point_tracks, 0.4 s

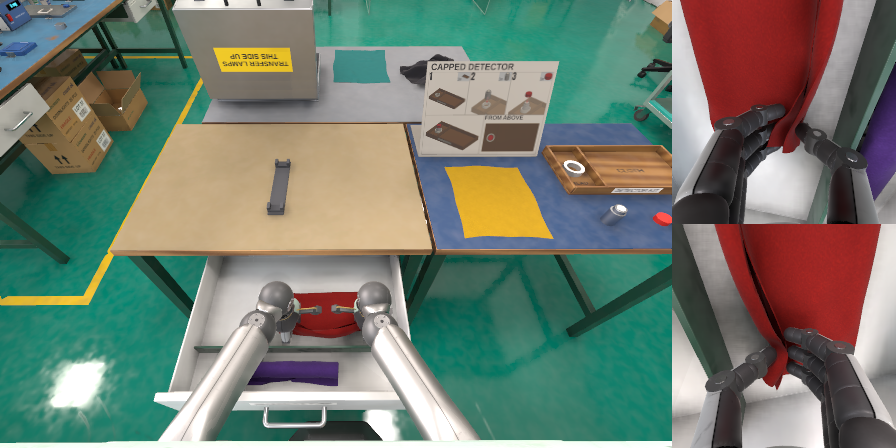R 84 283 895, 0 50 87, 1 -87 50, 11, tips 0 -18 144, 23 9 146, 0 11 146, -23 9 145. L -133 285 891, 0 51 86, 0 86 -51, 14, tips 0 22 144, 23 -8 145, 0 -9 146, -23 -9 145. Base. Head 0 52. Camera 1524, 0 -62 -79
0: (368.3, 310.7, 0.791)
1: (364.4, 326.9, 0.887)
2: (364.0, 315.8, 0.903)
3: (0.000, -0.018, 0.144)
4: (0.023, 0.009, 0.146)
5: (0.000, 0.011, 0.146)
6: (-0.023, 0.009, 0.145)
10: (282.7, 311.3, 0.788)
11: (288.2, 328.7, 0.883)
12: (289.1, 316.5, 0.900)
13: (0.000, 0.022, 0.144)
14: (0.023, -0.008, 0.145)
15: (0.000, -0.009, 0.146)
16: (-0.023, -0.009, 0.145)
base: (0.000, 0.000, 0.000)
head: (-0.002, 0.901)

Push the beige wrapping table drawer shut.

0: (369.3, 313.1, 0.772)
1: (365.3, 331.9, 0.865)
2: (364.7, 315.3, 0.887)
3: (0.000, -0.022, 0.144)
4: (0.023, 0.021, 0.146)
5: (0.000, 0.021, 0.146)
6: (-0.023, 0.020, 0.146)
10: (281.6, 314.3, 0.767)
11: (287.2, 333.8, 0.859)
12: (288.4, 317.1, 0.882)
14: (0.023, -0.021, 0.146)
15: (0.000, -0.020, 0.146)
16: (-0.023, -0.021, 0.146)
